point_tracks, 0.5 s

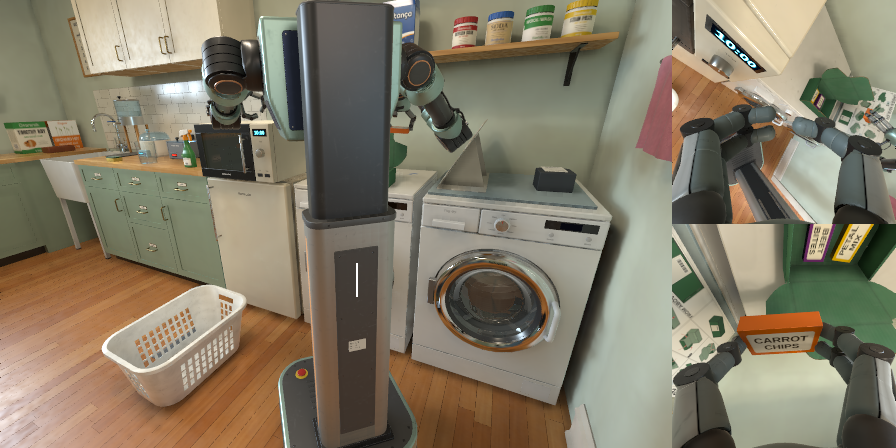R 276 -424 1352, 17 57 80, -94 -15 30, 76, tips 0 -50 146, 12 43 146, -12 43 146. L -328 -473 1341, 56 59 58, 78 -61 -13, 16, tips 0 17 130, 12 -16 130, -12 -16 131. Base. Camera 1195, -3 -94 -35
0: (398.2, 101.5, 1.255)
1: (409.4, 126.5, 1.338)
2: (387.3, 125.2, 1.367)
3: (0.000, -0.050, 0.146)
4: (0.012, 0.043, 0.146)
5: (-0.012, 0.043, 0.146)
10: (238.7, 90.6, 1.271)
11: (262.4, 111.0, 1.338)
12: (256.2, 116.5, 1.343)
13: (0.000, 0.017, 0.130)
14: (0.012, -0.016, 0.130)
15: (-0.012, -0.016, 0.131)
base: (0.000, 0.000, 0.000)

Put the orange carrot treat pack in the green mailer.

0: (377.4, 125.4, 1.314)
1: (388.9, 148.8, 1.388)
2: (371.5, 147.8, 1.419)
3: (0.000, -0.038, 0.145)
4: (0.012, 0.033, 0.146)
5: (-0.012, 0.034, 0.145)
10: (238.5, 90.5, 1.270)
11: (262.3, 110.9, 1.338)
12: (256.0, 116.4, 1.342)
